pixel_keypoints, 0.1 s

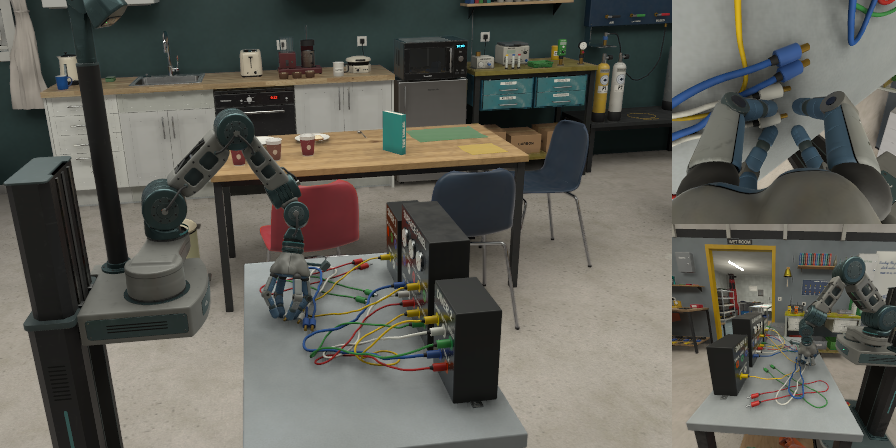R -133 235 1787, -10 99 -9, -87 -14 -47, 34, tips 0 -25 157, 28 0 157, 0 28 157, -26 0 156. Base. Camera 862, -3 -94 -35

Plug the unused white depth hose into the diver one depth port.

R455564502456633500443630504t500509501i488500500m500488500r509500501 B500500500
